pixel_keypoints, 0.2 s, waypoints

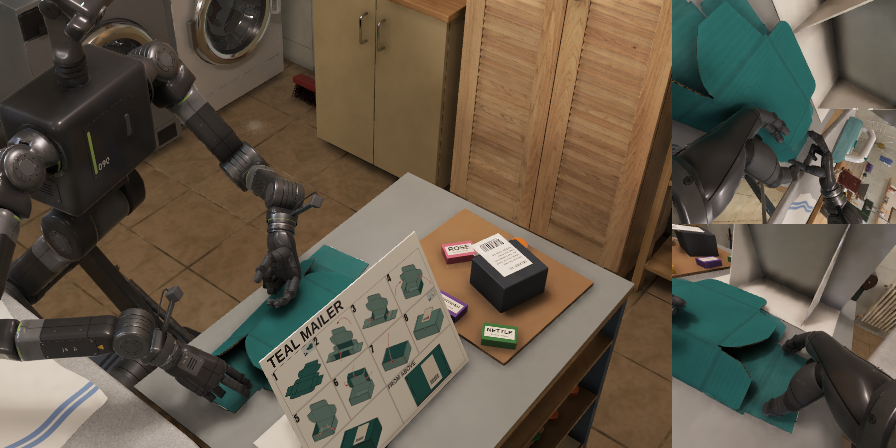R -220 304 1783, 25 46 85, 87 28 -40, 89, tips 16 -4 125, 24 99 125, 6 100 125, -10 41 66, -21 39 60. L -139 135 1855, -47 59 -66, -50 -79 -35, 46, tips 15 -14 124, 24 -79 125, 8 -72 125, -10 -40 66, -21 -39 59. Base. Camera 2279, -1 -75 -66

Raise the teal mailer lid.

R367710506363723506411754507t495498500i501499500m497503501r500500500l501500499 L447521497406553500430592495t500500500i500501500m497485500r500500500l500500500 B501500500
